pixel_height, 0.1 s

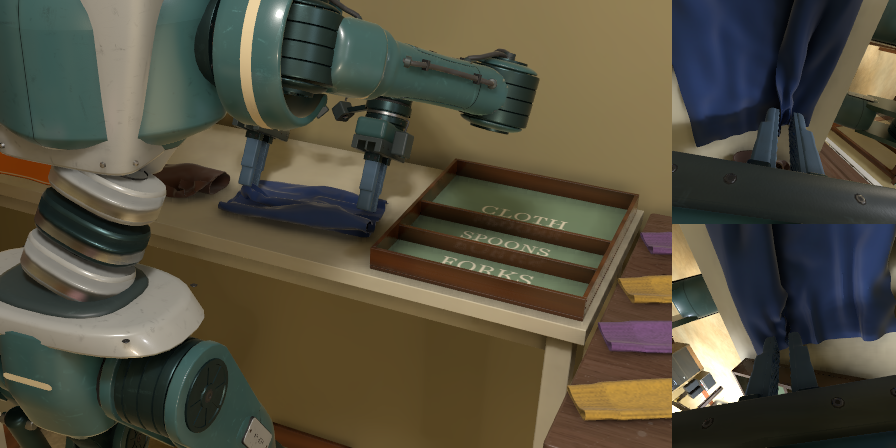R 54 679 1363, -21 86 -46, 39 50 77, 12. L -129 681 1449, -22 86 -46, -36 -51 -78, 12. Base. Camera 719, 0 46 89, 100 -1 0

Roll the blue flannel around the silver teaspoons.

R369195049504503497501 L249171046504497500500 B500500500
